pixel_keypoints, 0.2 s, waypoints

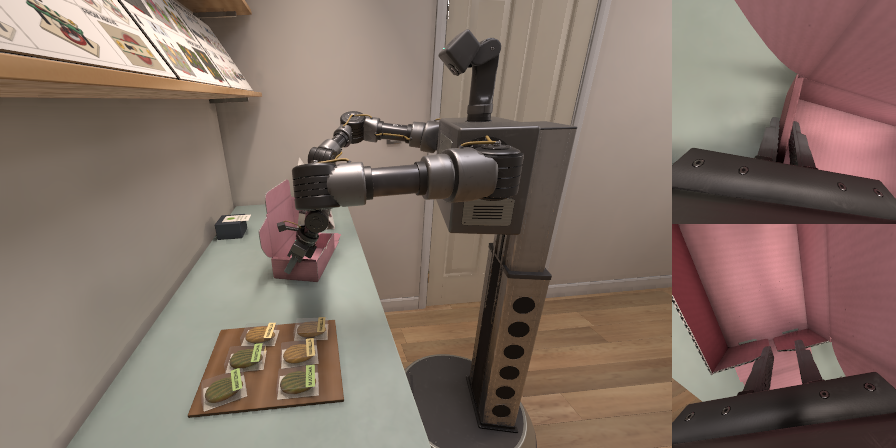R -95 29 1215, -17 90 40, -97 -23 9, 31. L -152 144 1025, -46 79 42, 18 -38 91, 15. Base. Camera 552, -5 -93 -37

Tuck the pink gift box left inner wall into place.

R479471504483516503468510505 L467524499454563494451569503 B500500500
